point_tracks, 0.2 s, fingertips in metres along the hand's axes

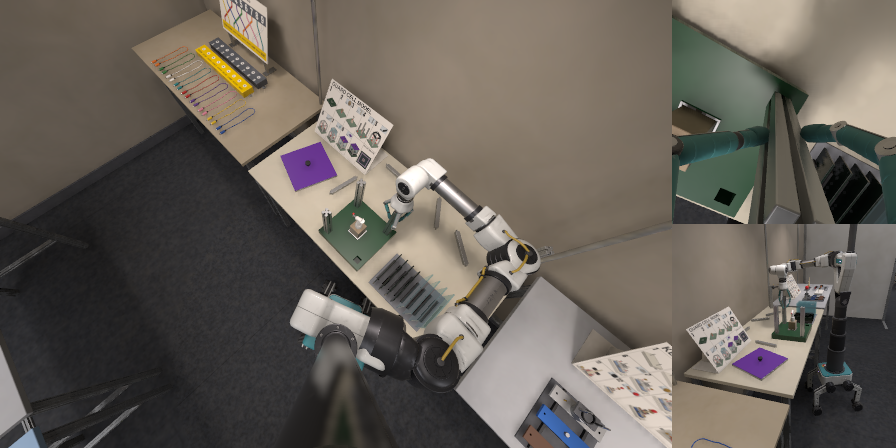R 247 -14 1026, 3 40 91, 68 66 -32, 31, tips 0 -20 199, 19 12 201, -18 12 201. Base. Head 24 69. Camera 1994, 0 -36 -93
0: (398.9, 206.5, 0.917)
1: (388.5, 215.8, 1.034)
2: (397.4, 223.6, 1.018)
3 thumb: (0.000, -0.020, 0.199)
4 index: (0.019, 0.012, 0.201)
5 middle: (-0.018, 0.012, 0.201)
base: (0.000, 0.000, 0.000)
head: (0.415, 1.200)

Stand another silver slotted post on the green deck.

0: (397.4, 208.0, 0.929)
1: (388.8, 218.1, 1.044)
2: (395.1, 223.6, 1.033)
3 thumb: (0.000, -0.011, 0.196)
4 index: (0.000, 0.004, 0.195)
5 middle: (0.000, 0.004, 0.195)
